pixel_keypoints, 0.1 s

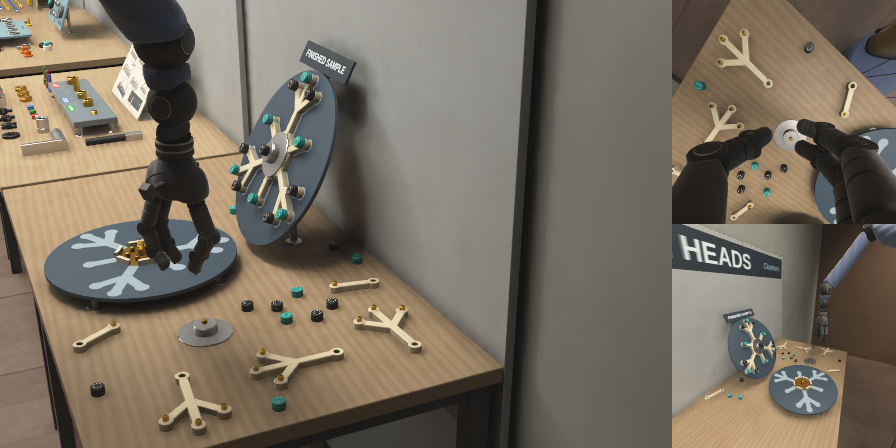R -254 56 1518, -1 92 39, -86 -21 47, 30, tips 0 -27 177, 15 26 178, -15 26 178. Base. Camera 822, -2 -92 -39

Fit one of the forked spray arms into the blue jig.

R343497480360602485333598475t500500500i500500500m500500500 B500500500
